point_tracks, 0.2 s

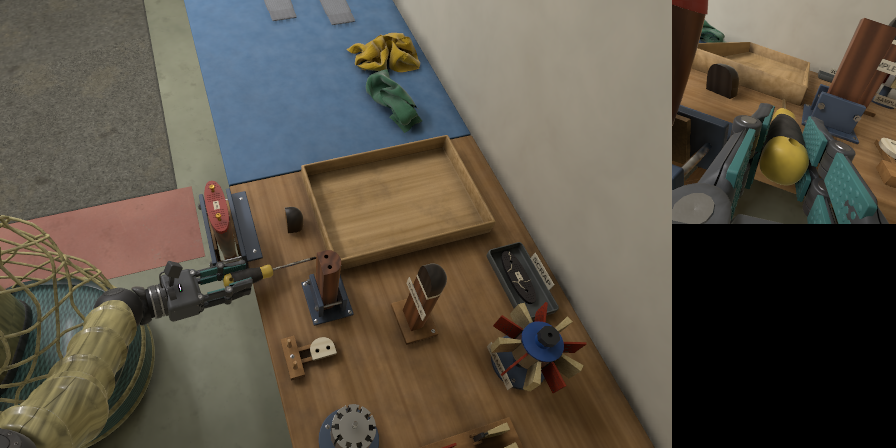R -197 112 1026, 89 -22 40, 40 78 -47, 31. Base. Camera 983, 5 -53 -85
0: (178.3, 294.4, 0.977)
1: (234.4, 267.9, 1.038)
2: (242.2, 288.7, 1.014)
base: (0.000, 0.000, 0.000)

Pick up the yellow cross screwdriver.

0: (173.8, 281.1, 0.930)
1: (233.8, 265.2, 0.997)
2: (237.0, 273.6, 0.988)
